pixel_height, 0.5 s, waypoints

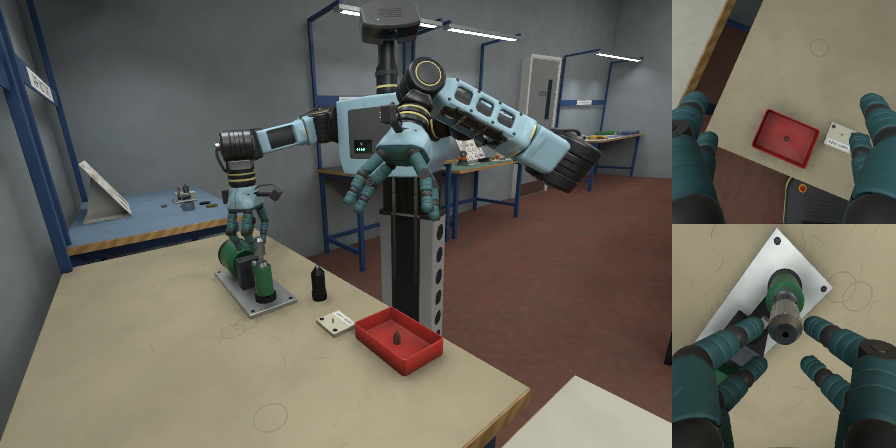R -215 239 731, 0 100 0, -24 0 -97, 29, tips 18 -23 131, 19 23 131, -19 22 131, -19 -22 131. L 79 118 506, -31 83 -46, -82 0 57, 112, tips 19 66 131, 19 -66 131, -19 -66 131, -19 66 131. Base. Camera 399, -2 27 96, 100 6 0

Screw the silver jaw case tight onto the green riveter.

R251243160500357500501t500501500i500500500m500500500r500500500 L390204281t500500500i500500500m500500500r500500500 B500500500
